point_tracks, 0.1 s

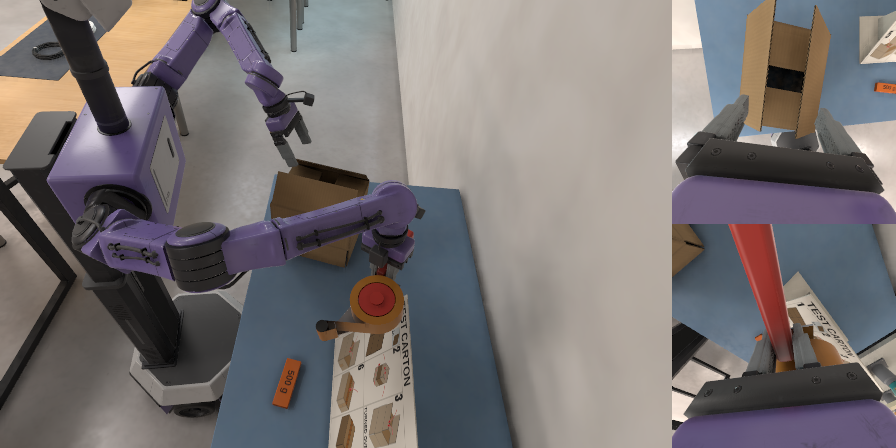R 104 110 866, 0 70 71, 82 41 -41, 26. L -102 -202 1095, 35 70 62, -30 71 -63, 94. Base. Camera 1054, 6 -65 -76
0: (387.6, 236.1, 0.780)
1: (373.5, 268.6, 0.875)
2: (392.0, 278.4, 0.857)
10: (279.0, 111.3, 1.020)
11: (290.1, 162.3, 1.058)
12: (305.2, 137.7, 1.131)
base: (0.000, 0.000, 0.000)

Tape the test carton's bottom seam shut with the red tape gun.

0: (387.5, 207.9, 0.835)
1: (387.5, 246.7, 0.918)
2: (393.3, 251.2, 0.905)
10: (278.9, 110.9, 1.022)
11: (290.0, 161.8, 1.060)
12: (305.1, 137.3, 1.132)
